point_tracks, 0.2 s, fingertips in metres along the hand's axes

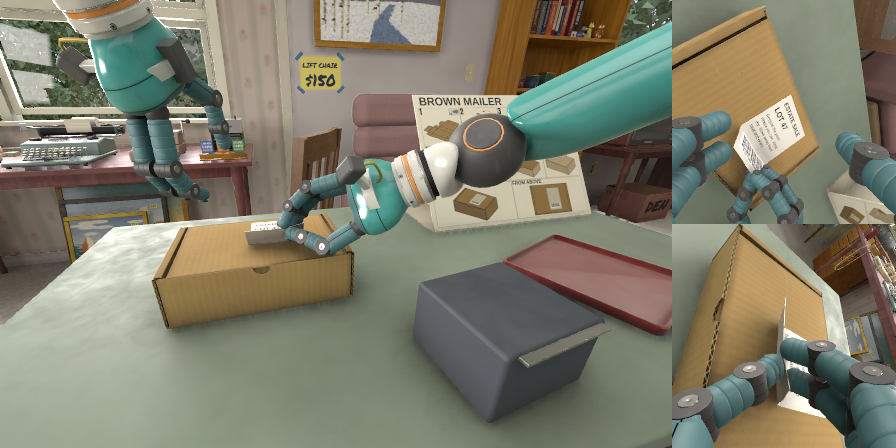R -54 4 378, -87 33 37, -21 -93 31, 0, tips 0 -8 145, 12 6 147, -12 6 146. L -155 -74 346, 11 58 81, 19 -81 55, 70, tips 0 44 146, 12 -43 147, -12 -44 147. Base. Camera 250, 0 -92 -39
0: (378.3, 192.3, 0.333)
1: (295.1, 233.0, 0.374)
2: (292.5, 218.8, 0.381)
3 thumb: (0.000, -0.008, 0.145)
4 index: (0.012, 0.006, 0.147)
5 middle: (-0.012, 0.006, 0.146)
10: (140.4, 57.4, 0.249)
11: (221.6, 137.2, 0.371)
12: (188.4, 189.3, 0.321)
13 thumb: (0.000, 0.044, 0.146)
14 index: (0.012, -0.043, 0.147)
15 middle: (-0.012, -0.044, 0.147)
base: (0.000, 0.000, 0.000)

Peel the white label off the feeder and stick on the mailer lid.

0: (376.7, 191.9, 0.334)
1: (293.6, 233.0, 0.374)
2: (290.9, 218.9, 0.380)
3 thumb: (0.000, -0.004, 0.143)
4 index: (0.012, 0.002, 0.145)
5 middle: (-0.012, 0.004, 0.145)
10: (153.4, 63.9, 0.259)
11: (228.3, 139.5, 0.381)
12: (197.1, 190.4, 0.331)
15 middle: (-0.012, -0.043, 0.147)
